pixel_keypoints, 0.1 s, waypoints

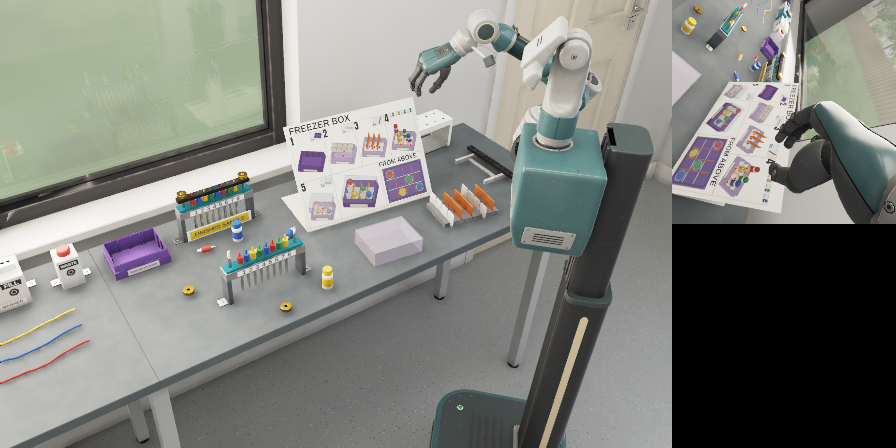R 244 -365 1810, -21 59 78, -93 13 -34, 27, tips 15 26 124, 23 68 125, 6 68 125, -10 41 66, -21 39 59. Base. Camera 1163, 1 -80 -61

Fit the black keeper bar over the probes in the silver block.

R621254532615302532598305530t499500500i501500499m500501500r500500500l500499499 B501500500
